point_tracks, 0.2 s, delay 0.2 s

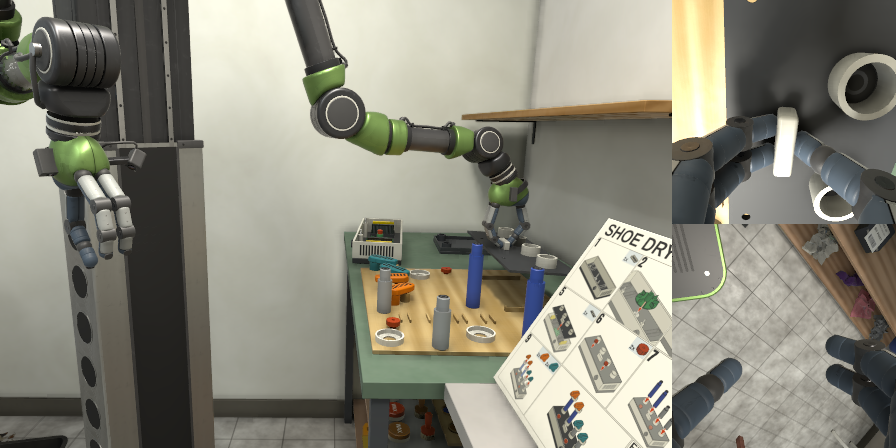R -293 33 588, 27 96 -4, 73 -23 -65, 60, tips 0 -39 145, 12 38 146, -12 38 146. L 399 40 1115, -1 98 21, 100 2 -3, 7, tips 0 13 145, 12 -11 146, -12 -11 146. Base. Camera 396, 1 -98 -21
0: (76.1, 157.6, 0.592)
1: (88.1, 255.3, 0.613)
2: (113.8, 242.8, 0.562)
3: (0.000, -0.039, 0.145)
4: (0.012, 0.038, 0.146)
5: (-0.012, 0.038, 0.146)
10: (507.6, 189.8, 1.090)
11: (508.9, 240.1, 1.114)
12: (497.3, 239.9, 1.115)
13: (0.000, 0.013, 0.145)
14: (0.012, -0.011, 0.146)
15: (-0.012, -0.011, 0.146)
base: (0.000, 0.000, 0.000)

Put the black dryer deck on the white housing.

0: (74.1, 158.2, 0.590)
1: (86.3, 256.2, 0.612)
2: (112.1, 243.7, 0.560)
3: (0.000, -0.040, 0.145)
4: (0.012, 0.037, 0.146)
5: (-0.012, 0.037, 0.146)
10: (507.3, 189.1, 1.088)
11: (507.3, 239.5, 1.112)
12: (498.8, 239.4, 1.113)
13: (0.000, -0.010, 0.132)
14: (0.012, 0.007, 0.138)
15: (-0.012, 0.006, 0.138)
base: (-0.002, 0.007, 0.017)
